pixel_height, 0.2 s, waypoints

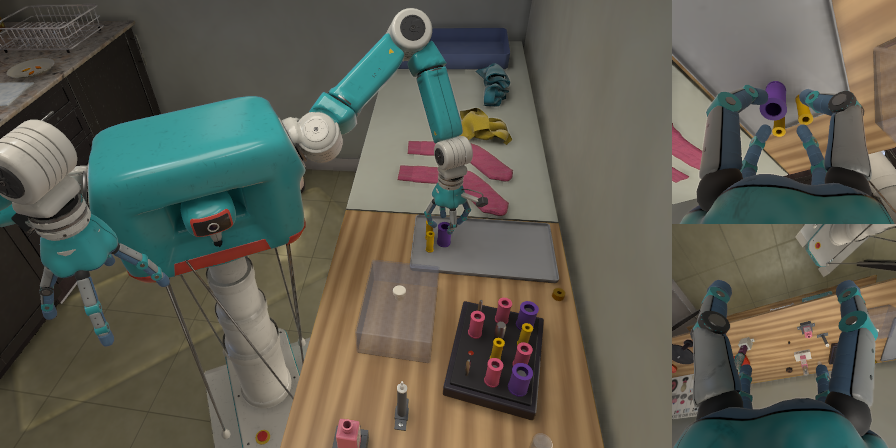R -345 483 435, 0 100 0, 95 0 32, 126, tips 0 -73 123, 72 0 123, 0 72 123, -72 0 123. L 219 873 976, 0 100 0, 10 0 -99, 49, tips 0 31 123, 32 0 123, 0 -31 123, -31 0 123. Base. Camera 969, -5 66 75, 100 8 0

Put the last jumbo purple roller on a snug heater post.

R106294485500500500500 L444219087500502500501t500500500i500500500m500500500r501500500 B500500500
